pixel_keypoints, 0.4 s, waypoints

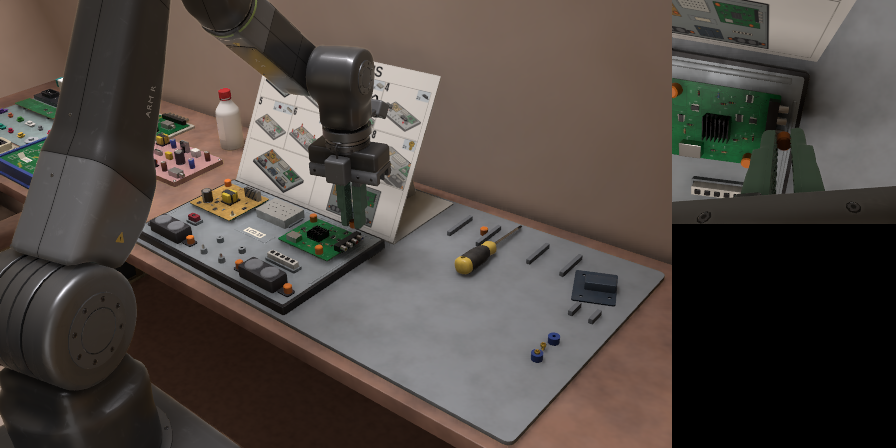R 26 -10 1153, 7 87 50, 88 18 -45, 11. Base. Camera 1355, -7 -86 -50

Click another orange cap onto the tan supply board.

R423353563426454558437458562 B500500500
